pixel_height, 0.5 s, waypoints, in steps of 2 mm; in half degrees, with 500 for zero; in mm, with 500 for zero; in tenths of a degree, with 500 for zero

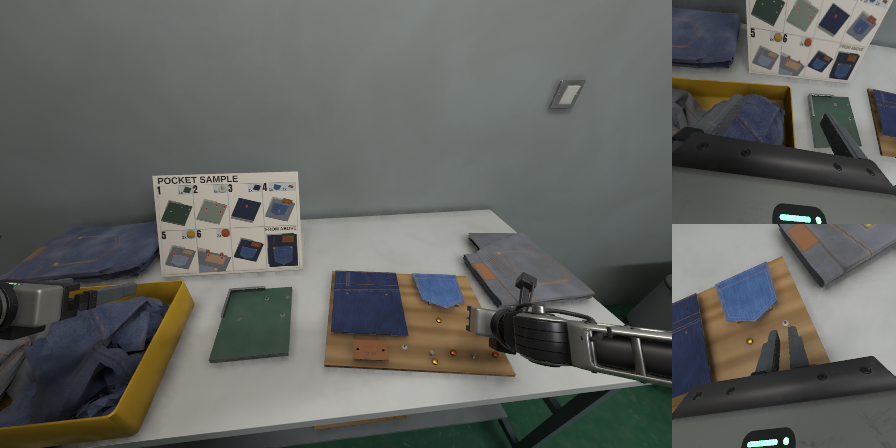R 323 486 339, 15 73 66, 97 0 -23, 14. L -416 335 295, 7 61 79, 100 0 -8, 110. Base. Camera 1361, 0 57 82, 100 0 0

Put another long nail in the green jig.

R470314414 L094286513 B500500500
